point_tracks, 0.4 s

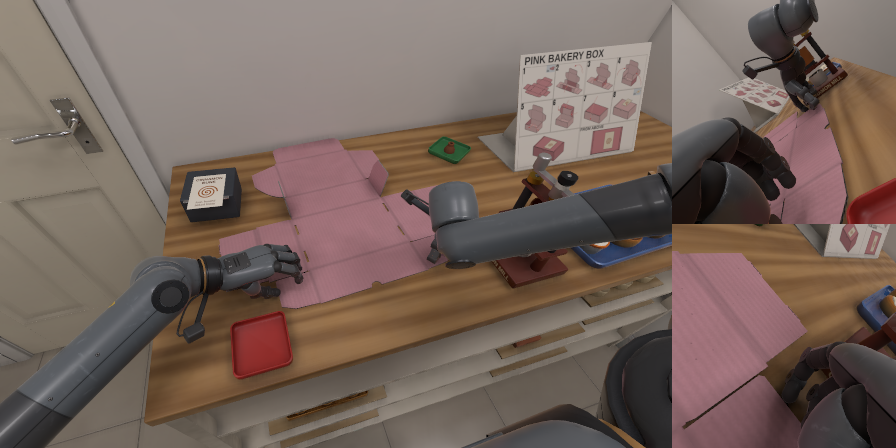R 242 64 701, -10 72 69, 78 -37 50, 27, tips 17 16 107, 27 76 108, 6 43 75, -13 40 67. L -101 117 615, 41 44 80, -78 62 6, 35, tips 17 -22 124, 26 -73 125, 6 -73 124, -15 -74 121. Base. Head -17 47. Camera 1419, 0 -68 -73
0: (463.3, 211.6, 0.619)
1: (436.5, 255.8, 0.690)
2: (449.2, 247.2, 0.713)
3: (0.017, 0.016, 0.107)
4: (0.027, 0.076, 0.108)
5: (0.006, 0.043, 0.075)
6: (-0.013, 0.040, 0.067)
10: (244.6, 262.2, 0.519)
11: (272.8, 291.2, 0.617)
12: (294.4, 274.1, 0.613)
13: (0.017, -0.022, 0.124)
14: (0.026, -0.073, 0.125)
15: (0.006, -0.073, 0.124)
16: (-0.015, -0.074, 0.121)
base: (0.000, 0.000, 0.000)
head: (-0.290, 0.824)

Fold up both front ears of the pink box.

0: (459.7, 212.8, 0.619)
1: (433.3, 257.1, 0.690)
2: (446.2, 248.5, 0.713)
4: (0.027, 0.076, 0.109)
10: (250.7, 261.8, 0.524)
11: (277.4, 291.1, 0.621)
12: (299.5, 273.6, 0.618)
13: (0.017, -0.020, 0.124)
14: (0.026, -0.074, 0.125)
15: (0.006, -0.074, 0.125)
head: (-0.289, 0.824)
